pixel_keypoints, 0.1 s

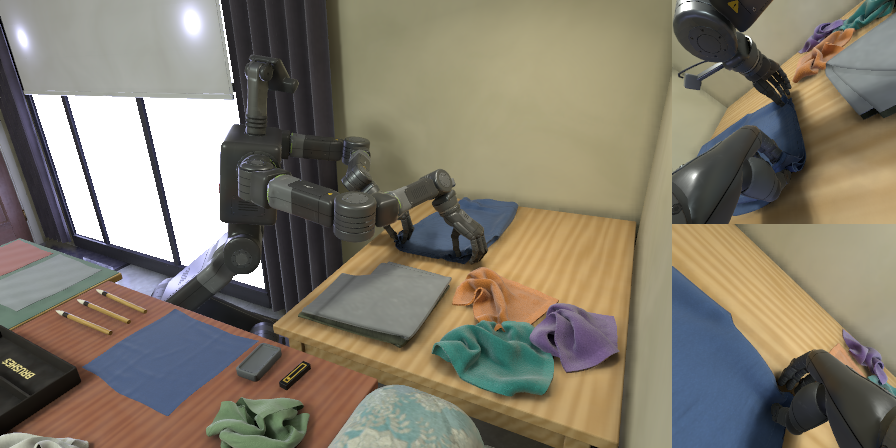R 364 85 1294, -1 90 44, 89 21 -41, 27, tips 15 28 124, 21 69 125, 4 72 125, -13 70 122, -28 72 109. L 189 48 1400, 18 92 34, -91 3 41, 1, tips 13 -44 122, 16 -60 125, 5 -60 125, -13 -56 122, -27 -57 109. Base. Camera 1413, -7 -92 -40

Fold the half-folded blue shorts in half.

R633488502621544500632548505t502514496i500493498m500497499r500497500l500497500 L555467500559522499563522501t508467479i504523490m500511495r500501500l500500500 B500500500
